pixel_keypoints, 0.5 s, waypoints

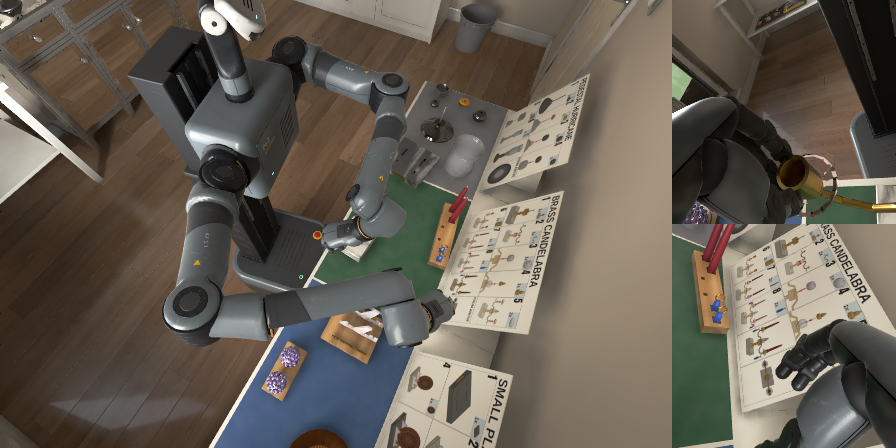R 206 209 762, 0 46 89, 89 -40 21, 60, tips 16 8 124, 27 85 124, 6 85 125, -13 40 66. L 7 50 878, 2 40 91, 100 -2 -1, 9, tips 16 -33 123, 25 -67 126, 6 -50 119, -14 -43 56. Base. Camera 996, 0 -45 -89

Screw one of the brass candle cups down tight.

R599610500t500500500i500500500m500500500r500500500 L502497506507522506499524505t500501500i500498500m500499500r500501500 B500500499
